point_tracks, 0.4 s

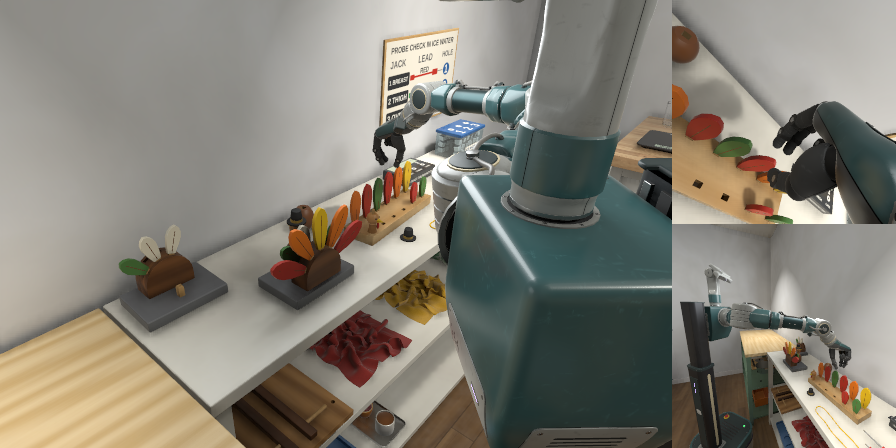R 142 -166 1246, 10 76 64, -78 -34 52, 23, tips 15 28 125, 24 66 126, 6 66 126, -10 40 66, -21 39 60. Base. Camera 619, 0 -88 -48
0: (387.8, 118.7, 1.168)
1: (396.0, 162.0, 1.235)
2: (382.1, 157.5, 1.257)
3: (0.015, 0.028, 0.125)
4: (0.024, 0.066, 0.126)
5: (0.006, 0.066, 0.126)
6: (-0.010, 0.040, 0.066)
7: (-0.021, 0.039, 0.060)
base: (0.000, 0.000, 0.000)

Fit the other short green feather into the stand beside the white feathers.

0: (416.9, 126.0, 1.233)
1: (425.4, 164.3, 1.306)
2: (411.6, 160.1, 1.328)
3: (0.015, 0.027, 0.125)
6: (-0.010, 0.040, 0.065)
